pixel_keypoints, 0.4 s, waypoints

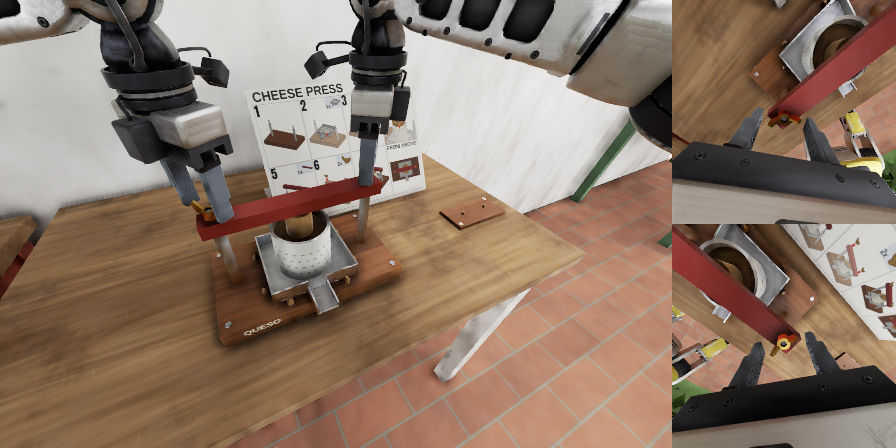R 51 -92 395, 0 76 65, 19 -64 74, 57. L -169 -27 321, 0 76 65, 86 34 -39, 57. Base. Head 6 41. Camera 392, 0 -75 -66

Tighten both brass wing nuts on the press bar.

R538287503534422542528406467 L328318495383468539357464460 B500500500
